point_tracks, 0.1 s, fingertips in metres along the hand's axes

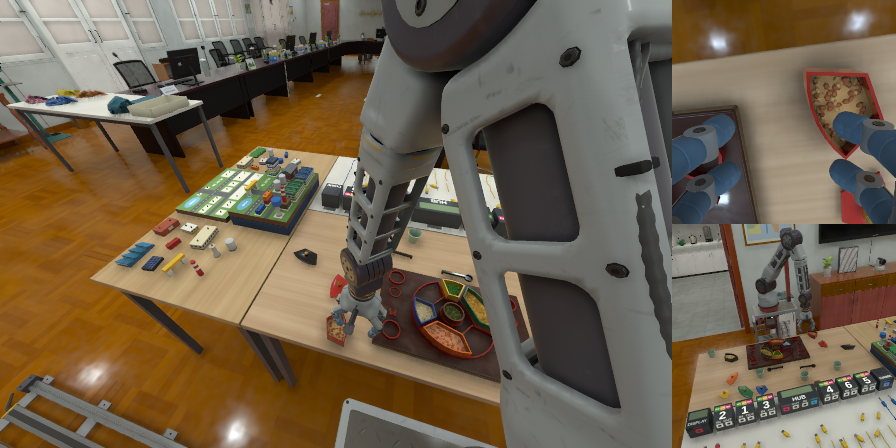R 58 256 593, 1 74 67, -93 -24 27, 65, tips 18 -40 147, 18 41 146, -18 40 146, -18 -40 146. Base. Head 15 42. Camera 674, 0 -74 -67
0: (359.9, 296.2, 0.512)
1: (372.5, 325.6, 0.582)
2: (341.7, 314.1, 0.605)
3 thumb: (0.018, -0.040, 0.147)
4 index: (0.018, 0.041, 0.146)
5 middle: (-0.018, 0.040, 0.146)
6 ring: (-0.018, -0.040, 0.146)
base: (0.000, 0.000, 0.000)
head: (0.264, 0.740)

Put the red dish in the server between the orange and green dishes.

0: (342.6, 295.5, 0.521)
1: (357.4, 320.2, 0.599)
2: (325.9, 317.9, 0.604)
4 index: (0.018, 0.040, 0.146)
6 ring: (-0.018, -0.041, 0.146)
head: (0.265, 0.739)
